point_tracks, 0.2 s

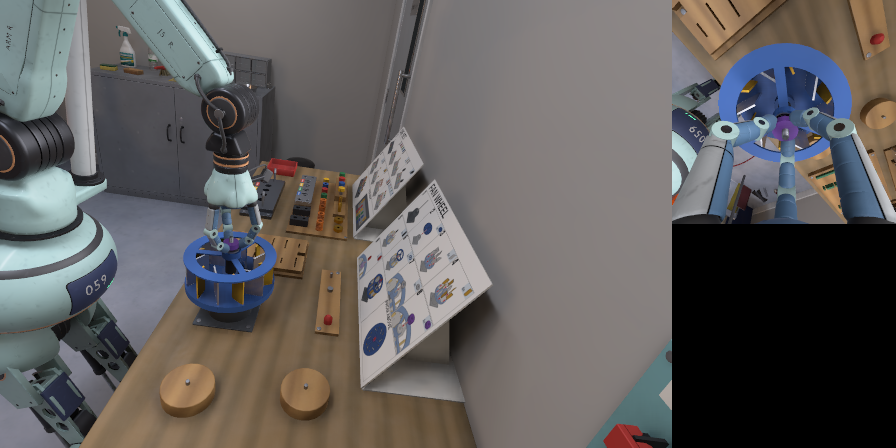R -203 33 720, -14 87 47, 43 48 -77, 21, tips 0 -17 146, 19 5 146, -13 13 146. Base. Camera 569, 14 -87 -47
0: (230.1, 182.9, 0.663)
1: (227.6, 234.9, 0.735)
2: (232.2, 245.9, 0.704)
3: (0.000, -0.017, 0.146)
4: (0.019, 0.005, 0.146)
5: (-0.013, 0.013, 0.146)
base: (0.000, 0.000, 0.000)

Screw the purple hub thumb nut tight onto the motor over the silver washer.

0: (231.0, 182.1, 0.662)
1: (232.9, 236.3, 0.730)
2: (228.9, 243.3, 0.706)
3: (0.000, 0.008, 0.130)
4: (-0.016, -0.006, 0.123)
5: (0.015, -0.009, 0.123)
